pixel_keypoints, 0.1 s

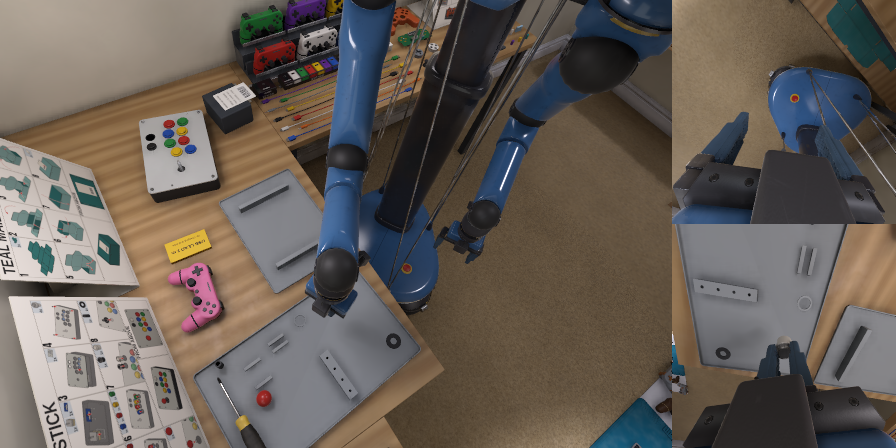R -18 184 828, -8 47 88, -84 -51 19, 18. L 360 83 1142, -8 47 88, -89 -43 15, 94. Base. Camera 1734, 8 -47 -88

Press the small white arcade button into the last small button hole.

R491595500493626501482615499 L630512500 B500500500
